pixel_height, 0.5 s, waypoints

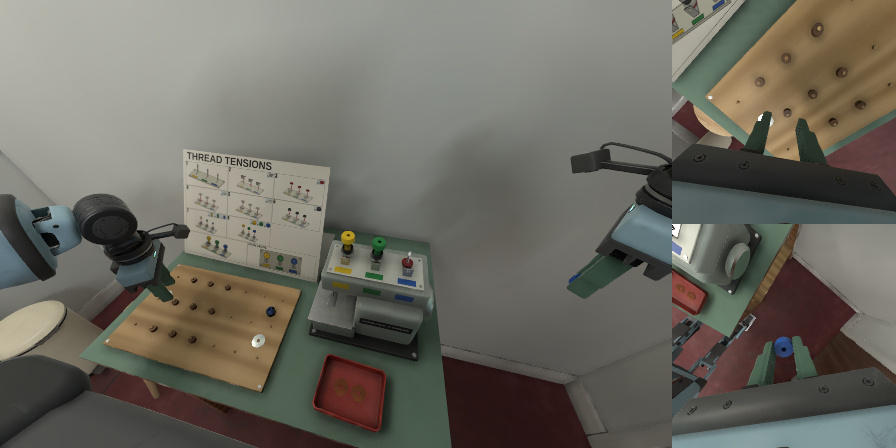R 334 254 174, 0 100 1, 82 0 58, 25. L -389 454 289, 1 100 -1, 41 -1 -91, 35. Base. Head 13 41. Camera 505, 0 66 75, 100 0 0

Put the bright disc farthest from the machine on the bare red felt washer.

R586279252499500500494 L156282051500500501500 B500500500 E499500
